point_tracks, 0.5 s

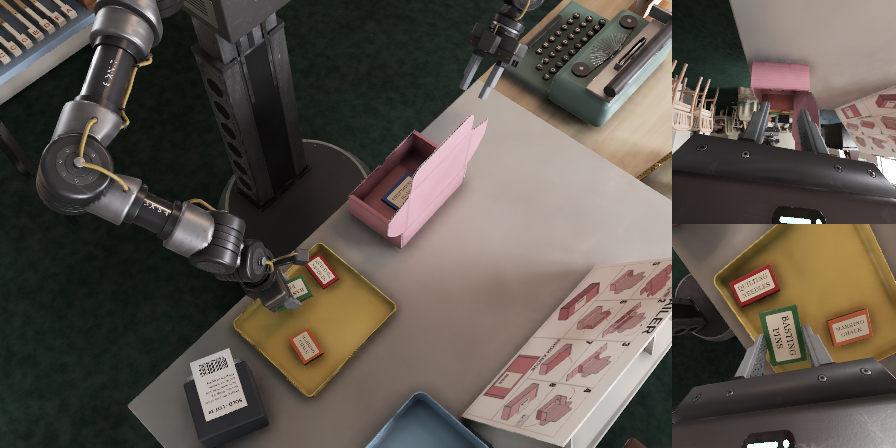R -93 132 1329, 33 34 88, 44 77 -46, 49. L 289 -282 1423, -41 86 31, 69 51 -51, 40. Camera 1270, -6 -49 -87
0: (260.7, 273.7, 1.224)
1: (280.0, 276.4, 1.345)
2: (294.3, 305.3, 1.313)
10: (501.3, 33.4, 1.386)
11: (485.0, 93.7, 1.408)
12: (462.1, 81.9, 1.439)

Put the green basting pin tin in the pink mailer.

0: (266.2, 255.7, 1.191)
1: (285.4, 262.5, 1.310)
2: (299.0, 286.4, 1.284)
10: (501.6, 33.8, 1.386)
11: (485.2, 94.1, 1.408)
12: (462.3, 82.3, 1.438)
